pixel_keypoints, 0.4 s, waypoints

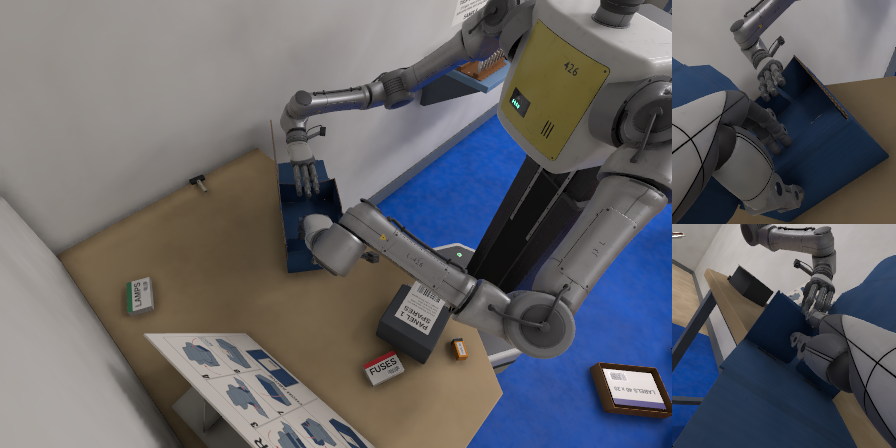R -81 -96 1142, 6 94 33, 18 31 -93, 39, tips 30 105 101, 28 154 105, 4 166 110, -18 157 105. L -52 56 920, -26 49 83, 16 87 -47, 46, tips 13 -20 134, 25 -82 136, 6 -81 135, -11 -82 131. Base. Camera 814, 4 -64 -77

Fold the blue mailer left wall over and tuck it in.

R469397509472453508473459522t500499500i510487512m500500501r492484515 L503505545476558515474530513t501491499i500505499m500502500r500506500 B500500500
